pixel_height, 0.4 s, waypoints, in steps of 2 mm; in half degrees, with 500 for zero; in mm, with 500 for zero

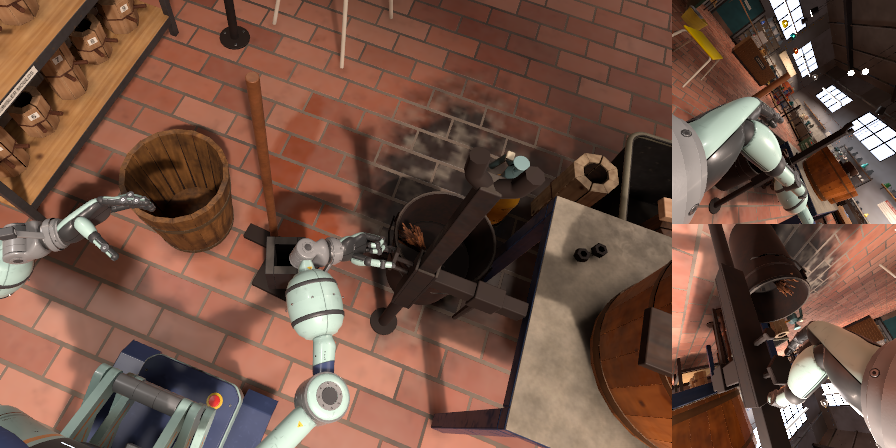R 210 1082 375, 96 -14 -25, 28 67 69, 45, tips 14 7 124, 15 90 125, 6 44 69, -10 40 63. L -340 870 348, 92 -8 -37, -37 3 -93, 96, tips 15 12 123, 21 -106 124, 4 -106 125, -13 -107 122. Camera 1719, 6 92 39, 100 -7 0

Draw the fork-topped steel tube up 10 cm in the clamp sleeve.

R390255319500501500501t500499500i500499500m500499505r500500503 L128227425500500500500
